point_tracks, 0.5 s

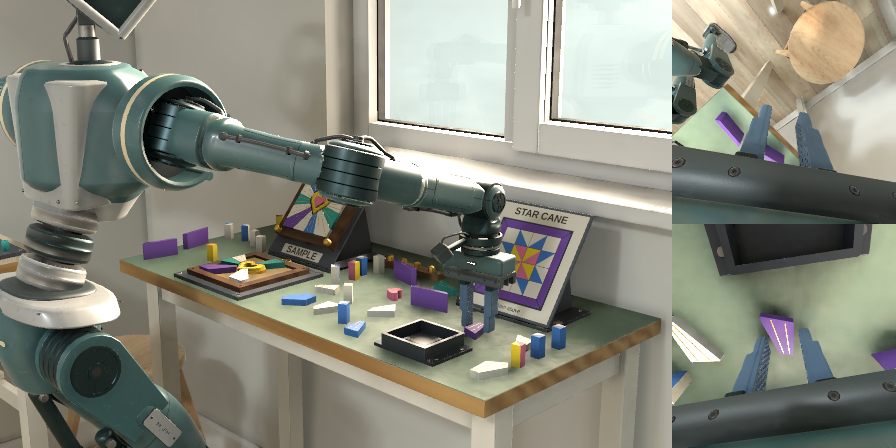R 237 163 1594, 1 97 24, -74 -16 65, 33. L -488 -104 2137, 2 97 24, 18 -24 95, 28. Base. Camera 572, -2 -97 -25
0: (479.2, 251.1, 1.565)
1: (490.5, 324.1, 1.577)
2: (463.9, 317.1, 1.611)
10: (112.5, 123.1, 2.108)
11: (120.7, 174.6, 2.160)
12: (112.2, 178.7, 2.114)
base: (0.000, 0.000, 0.000)

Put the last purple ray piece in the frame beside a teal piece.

0: (479.0, 251.5, 1.566)
1: (489.6, 324.3, 1.578)
2: (464.7, 317.7, 1.610)
